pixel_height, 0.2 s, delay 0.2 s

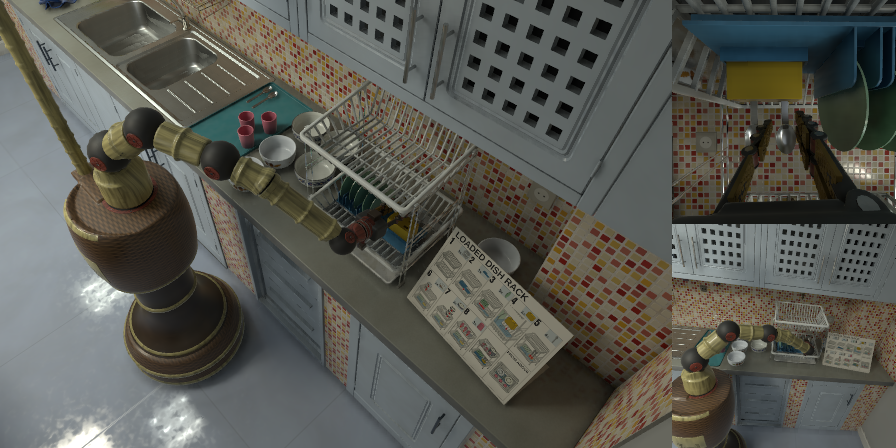R 215 1270 1053, 69 27 67, -71 4 71, 38. Base. Camera 1424, 0 79 61, 100 0 0

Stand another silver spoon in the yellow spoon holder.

R395209163 B500500500
